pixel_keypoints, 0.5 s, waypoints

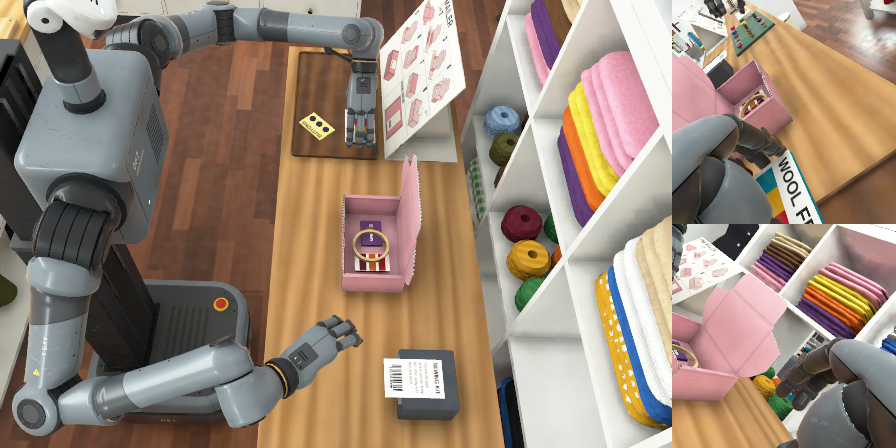R -12 220 1061, 34 21 92, 68 -73 -9, 59, tips 17 9 124, 27 85 125, 6 85 124, -16 85 121. L 44 -248 1455, -5 56 83, -1 -83 56, 96, tips 17 16 120, 29 -106 124, 6 -106 124, -18 -106 121. Base. Camera 1991, 5 -55 -83

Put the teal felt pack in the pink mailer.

R467677500477703500508654500t500500500i500500500m500500500r500499500 L529383395524407403524464402t500485503i499515504m500504501r501506501 B500500500
